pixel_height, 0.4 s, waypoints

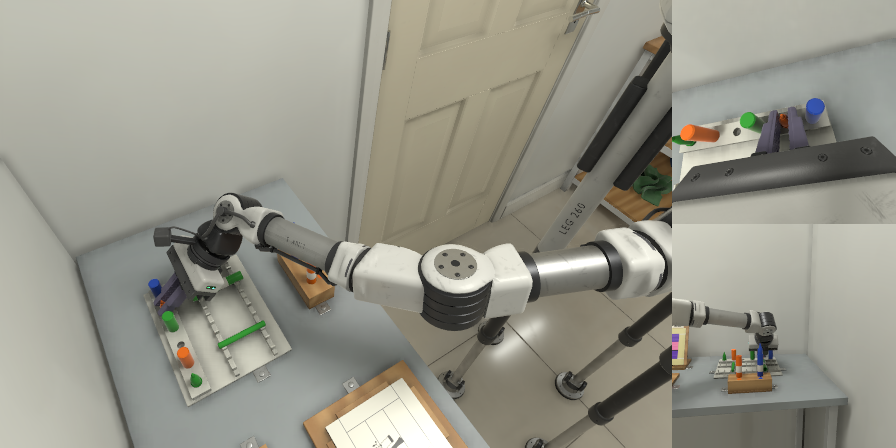R -275 702 395, -62 68 -39, -53 -1 85, 13. Base. Camera 739, 3 76 65, 100 -5 0

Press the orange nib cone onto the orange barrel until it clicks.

R163298056500500500488 B500500500
